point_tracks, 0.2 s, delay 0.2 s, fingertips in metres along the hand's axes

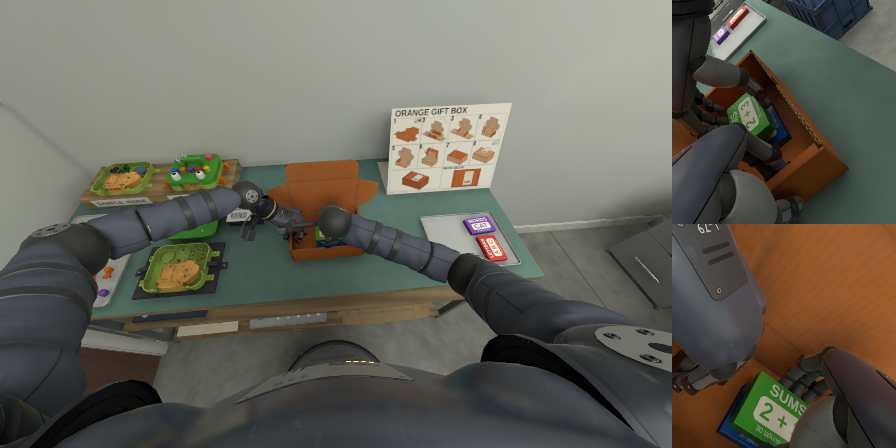R -26 23 719, 1 57 82, -9 -82 56, 55, tips 16 12 125, 21 82 125, 4 82 125, -13 82 122, -28 77 109. L -136 48 725, -7 55 83, -100 -2 -7, 4, tips 16 -33 124, 24 -53 125, 5 -52 124, -10 -44 56, -22 -41 50. Base. Head -6 56. Camera 669, 0 -56 -83
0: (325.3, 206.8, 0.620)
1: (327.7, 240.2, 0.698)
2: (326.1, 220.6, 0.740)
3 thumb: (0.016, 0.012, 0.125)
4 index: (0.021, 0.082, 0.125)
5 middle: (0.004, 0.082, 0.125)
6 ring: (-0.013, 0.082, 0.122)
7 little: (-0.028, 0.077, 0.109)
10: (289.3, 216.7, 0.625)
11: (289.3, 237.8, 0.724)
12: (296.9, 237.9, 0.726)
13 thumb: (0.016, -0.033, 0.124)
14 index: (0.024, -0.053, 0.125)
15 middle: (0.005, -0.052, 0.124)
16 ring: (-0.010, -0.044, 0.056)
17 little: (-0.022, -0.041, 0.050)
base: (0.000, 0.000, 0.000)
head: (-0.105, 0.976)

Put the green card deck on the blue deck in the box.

0: (325.9, 211.7, 0.639)
1: (327.9, 241.7, 0.722)
2: (326.6, 226.1, 0.756)
3 thumb: (0.015, 0.030, 0.122)
4 index: (0.021, 0.072, 0.124)
5 middle: (0.004, 0.076, 0.124)
6 ring: (-0.013, 0.079, 0.121)
7 little: (-0.028, 0.078, 0.109)
10: (289.3, 216.7, 0.625)
11: (290.0, 237.8, 0.724)
12: (296.3, 237.9, 0.726)
13 thumb: (0.017, -0.050, 0.118)
14 index: (0.022, -0.046, 0.123)
15 middle: (0.005, -0.044, 0.119)
